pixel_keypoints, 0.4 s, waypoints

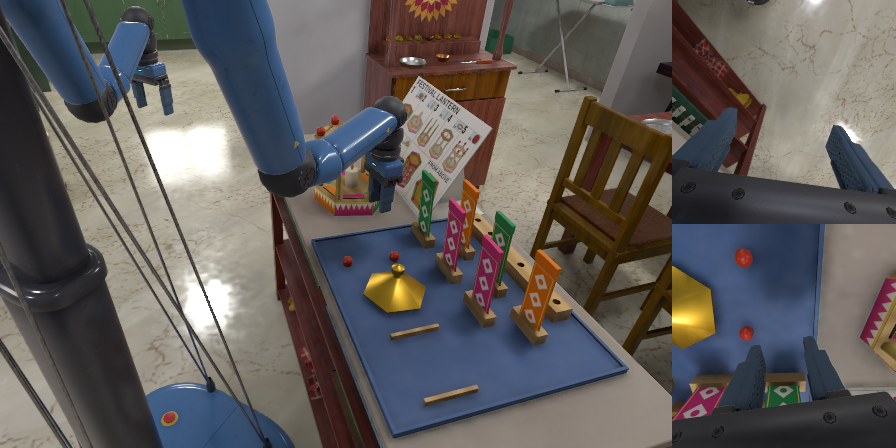R 106 -53 1114, -3 82 57, -44 -53 73, 41. L -514 -334 1304, -3 82 57, -87 -30 38, 94. Base. Camera 1535, 3 -82 -57

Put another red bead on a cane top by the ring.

R564465501565538501552518501 L311259500 B500500500
